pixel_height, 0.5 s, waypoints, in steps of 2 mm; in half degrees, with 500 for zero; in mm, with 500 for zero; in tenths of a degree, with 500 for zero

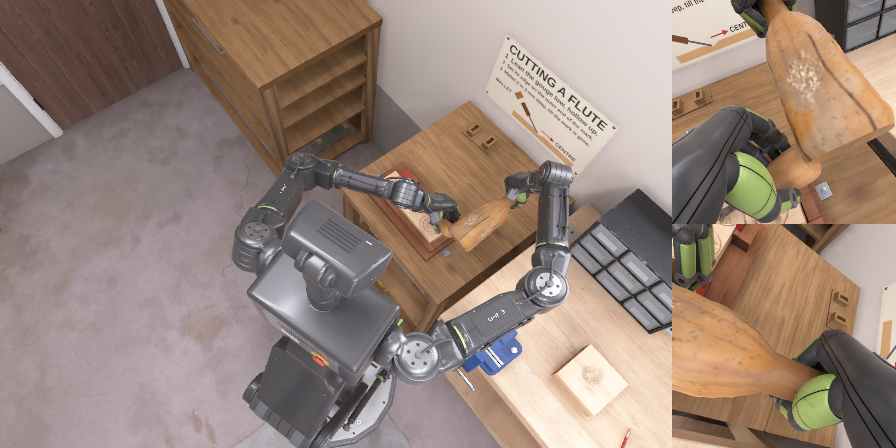R 480 1249 629, 16 95 -26, -39 30 87, 0, tips 14 44 121, 21 45 124, 4 41 121, -12 47 122, -28 49 109. L 294 1303 589, 23 92 -31, -83 2 -55, 32, tips 10 -21 124, 21 -68 125, 4 -68 125, -12 -66 121, -27 -65 109. Base. Camera 2278, -2 91 42, 100 2 0

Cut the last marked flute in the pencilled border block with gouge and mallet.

R544220543486476507500t510535480i495465474m501495496l501498500 L447227490499501499485t510461486i499519493m501511496r500504499l500499500 B500500500
